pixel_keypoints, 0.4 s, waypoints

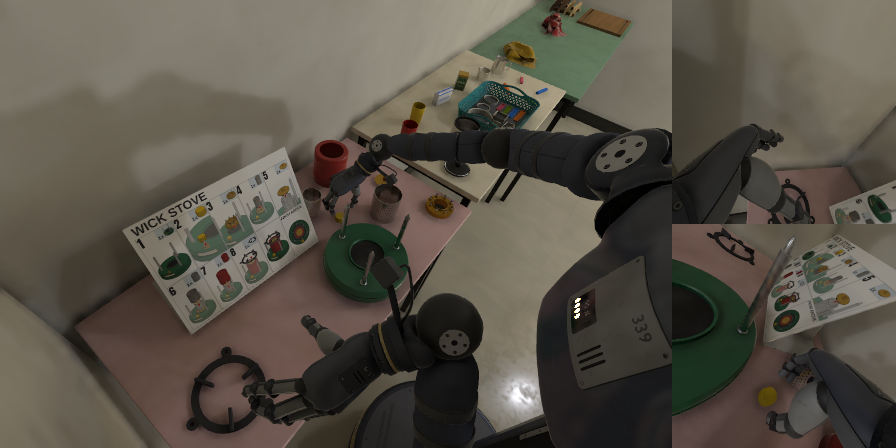R 19 -52 1090, -10 63 77, -92 25 -32, 51, tips 15 14 124, 24 80 125, 6 80 125, -10 40 66, -22 40 60. L -72 177 477, -70 4 71, 54 -62 57, 96, tips 15 12 123, 21 -106 124, 4 -106 125, -13 -107 122, -28 -104 102. Camera 1621, 10 -63 -77

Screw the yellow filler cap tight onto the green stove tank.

R508445524511481520495488525t500508500i500491500m500491500r500500500l500500500 L510731500471645500417752500
